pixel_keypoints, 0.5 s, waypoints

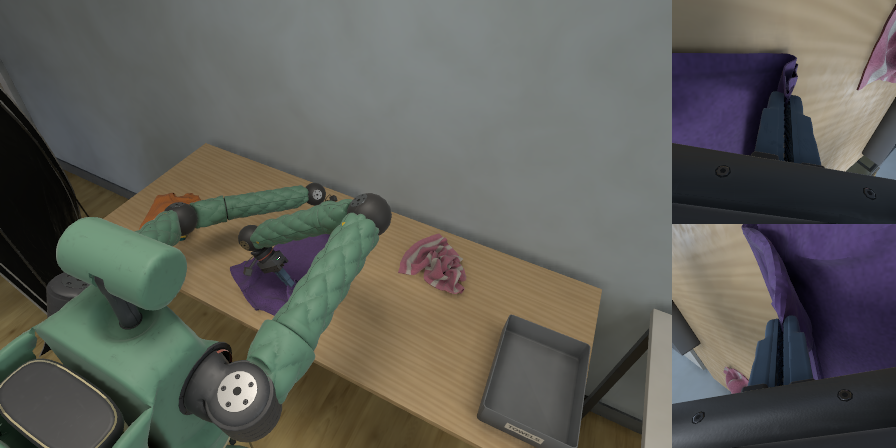R -162 206 1573, 59 76 27, -61 19 77, 3. L 39 44 1800, 58 76 28, 65 -23 -73, 3. Base. Camera 1332, 1 -72 -70

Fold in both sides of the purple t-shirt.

R421556535446591529444592524 L485484515507516510505517505 B500500500
